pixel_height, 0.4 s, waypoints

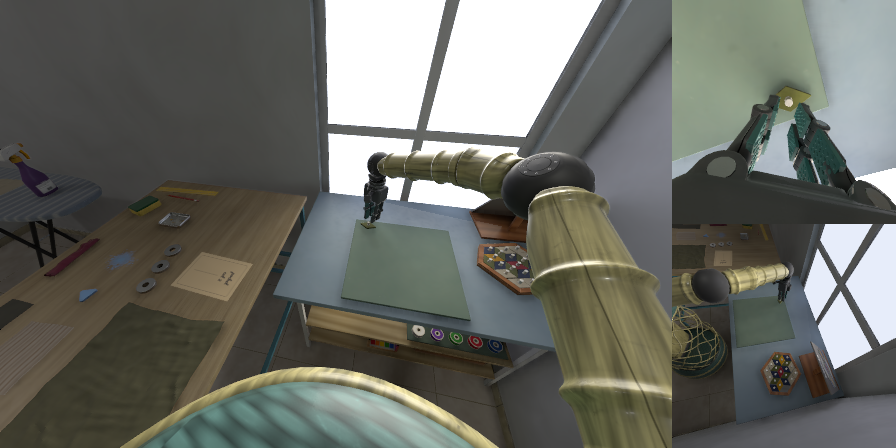R 152 606 733, 0 100 0, -65 0 76, 23. Camera 669, 0 67 75, 100 0 0

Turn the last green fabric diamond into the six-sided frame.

R370218040500500500500
